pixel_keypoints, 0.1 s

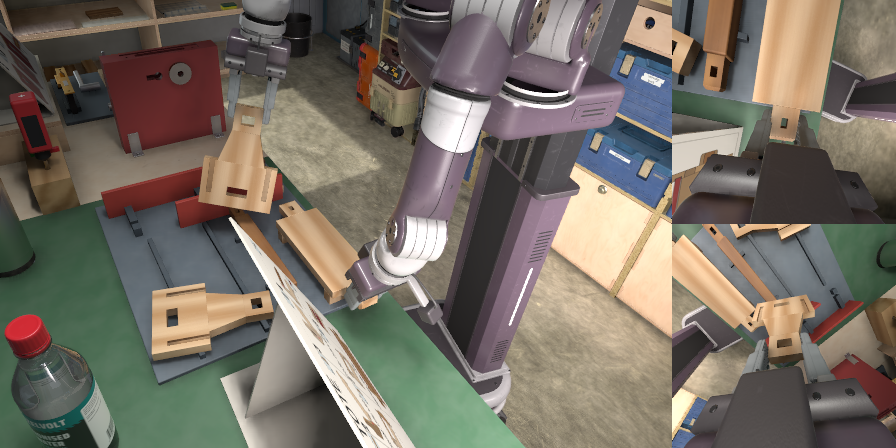R -144 -188 851, -23 80 56, -97 -16 -18, 46. L 45 115 835, -25 46 85, 86 -30 42, 35. Camera 656, 4 -77 -63

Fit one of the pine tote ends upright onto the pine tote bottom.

R432216500440325509406319505 L556567493542603491519618496
